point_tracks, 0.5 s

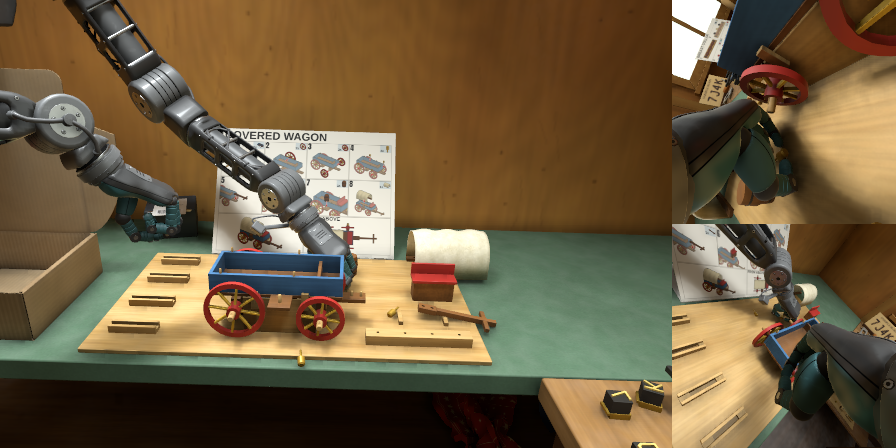R -287 31 767, -3 93 37, 90 -13 41, 0, tips 17 40 106, 19 51 108, 6 43 73, -10 40 65. L 5 122 993, 31 76 57, -61 -30 73, 11, tips 17 -29 106, 18 -65 107, 6 -43 74, -10 -40 66. Base. Camera 1308, 3 -93 -37
0: (145.7, 169.3, 0.723)
1: (147.5, 243.7, 0.763)
2: (160.8, 241.8, 0.771)
3: (0.017, 0.040, 0.106)
4: (0.019, 0.051, 0.108)
5: (0.006, 0.043, 0.073)
6: (-0.010, 0.040, 0.065)
10: (318.4, 239.4, 0.924)
11: (333.1, 279.8, 1.004)
12: (342.3, 285.7, 0.982)
13: (0.017, -0.029, 0.106)
14: (0.018, -0.065, 0.107)
15: (0.006, -0.043, 0.074)
16: (-0.010, -0.040, 0.066)
base: (0.000, 0.000, 0.000)

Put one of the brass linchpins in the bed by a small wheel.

0: (145.6, 169.3, 0.723)
1: (147.3, 243.8, 0.763)
2: (160.7, 241.9, 0.772)
3: (0.018, 0.041, 0.105)
4: (0.019, 0.049, 0.107)
5: (0.006, 0.043, 0.069)
6: (-0.010, 0.041, 0.062)
10: (318.3, 239.8, 0.925)
11: (334.2, 280.9, 1.002)
12: (340.7, 285.1, 0.986)
13: (0.017, -0.034, 0.106)
14: (0.019, -0.057, 0.108)
